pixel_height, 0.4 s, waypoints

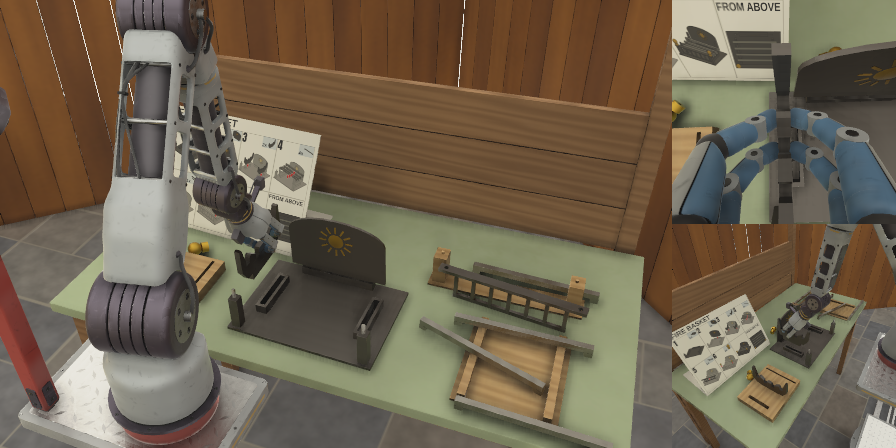R -185 908 1186, 21 84 50, 92 0 -40, 5, tips 18 -10 146, 18 10 146, -18 10 146, -18 -11 146. Base. Camera 1057, -2 59 81, 100 4 0

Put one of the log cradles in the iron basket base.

R274257099499500500495t500531480i500459469m500456467r500543468
